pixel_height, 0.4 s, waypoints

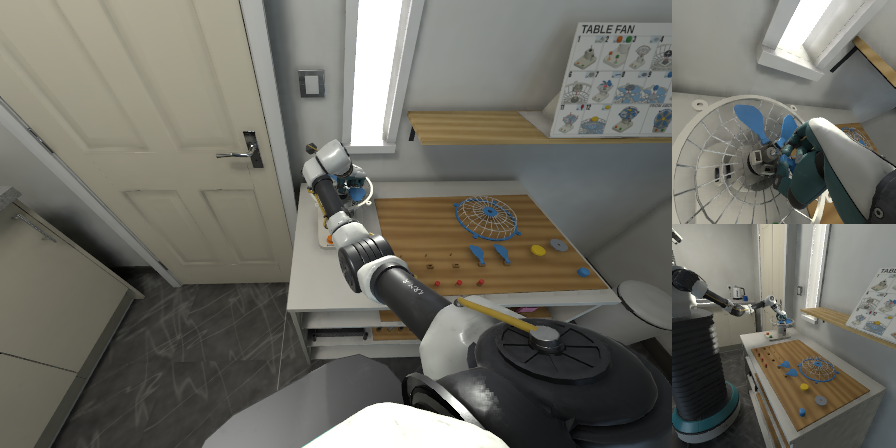R 41 552 654, -5 100 2, 62 1 79, 1, tips 18 35 106, 18 58 108, 7 45 62, -10 42 56, -22 41 51. Base. Head -26 47. Camera 705, 0 74 67, 100 -1 0

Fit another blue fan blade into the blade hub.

R347188152500451500499t501509495i501493496m500500500r500500500l501500500 B500500500
